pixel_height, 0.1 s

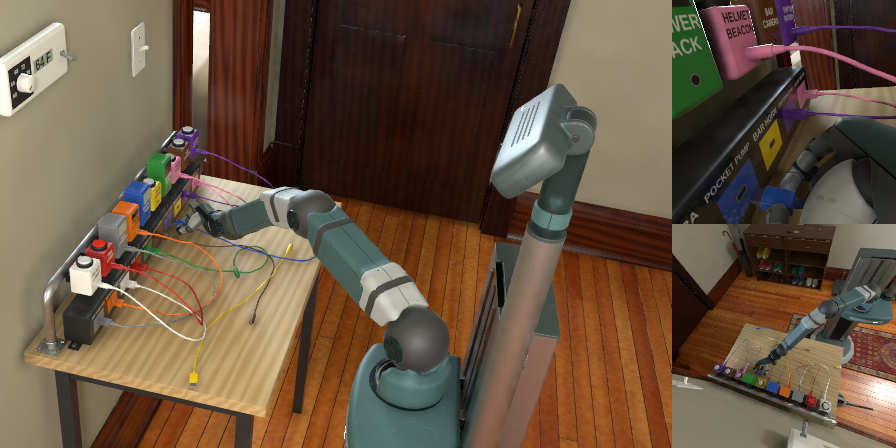R -269 1190 1728, -77 62 14, 19 2 98, 5, tips 18 33 106, 18 61 108, 6 45 62. Base. Camera 1216, 6 55 83, 99 -11 0

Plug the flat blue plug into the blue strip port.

R176225024500500500495t500506497i501494497m500500500 B500500500
